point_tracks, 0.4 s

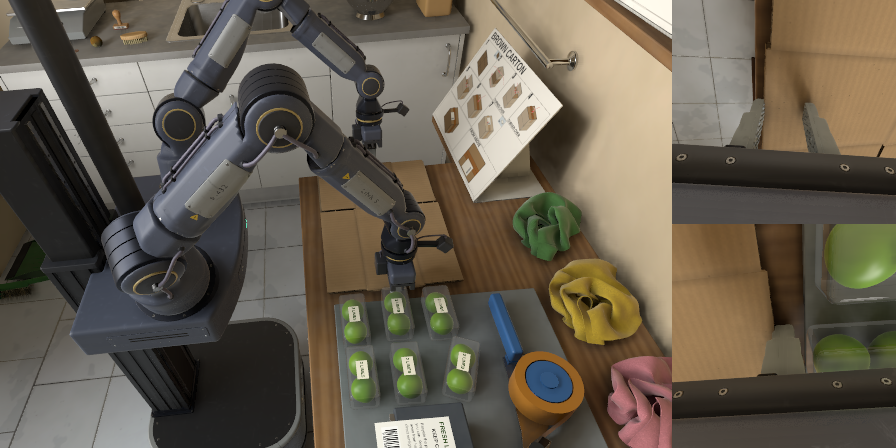R 127 142 961, 5 71 70, 8 70 -71, 0. L 93 -160 1224, 6 82 57, 8 56 -82, 39. Base. Camera 1657, -5 -71 -71
0: (397.8, 252.1, 0.877)
1: (394.3, 286.2, 0.968)
2: (395.9, 293.8, 0.954)
10: (368.7, 121.3, 1.156)
11: (371.1, 168.6, 1.200)
12: (368.0, 158.7, 1.249)
base: (0.000, 0.000, 0.000)

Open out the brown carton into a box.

0: (393.1, 234.4, 0.911)
1: (390.0, 267.5, 1.005)
2: (391.9, 276.4, 0.987)
10: (368.1, 90.0, 1.109)
11: (370.5, 140.5, 1.149)
12: (367.6, 132.6, 1.197)
